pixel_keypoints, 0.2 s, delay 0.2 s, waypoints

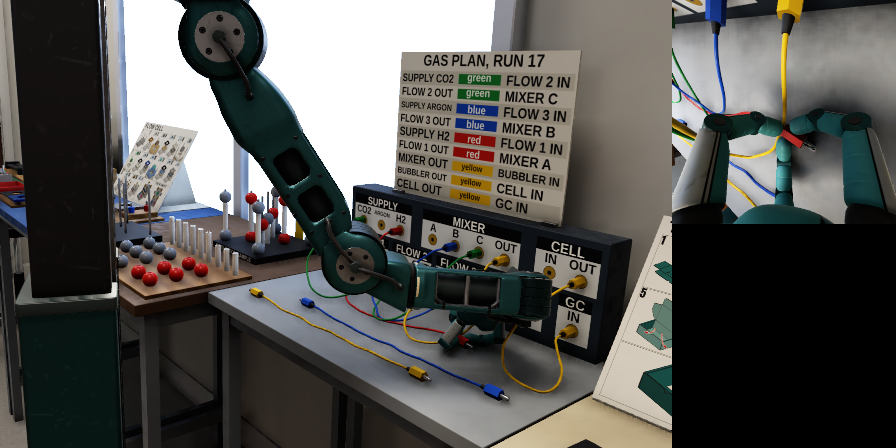R 218 205 1157, -20 66 72, 22 75 -62, 13, tips 0 -11 135, 14 8 135, -15 9 136. Base. Camera 456, 3 -97 -22

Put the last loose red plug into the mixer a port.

R644611500618662496621676504t500500500i498499500m503498498 B500500500
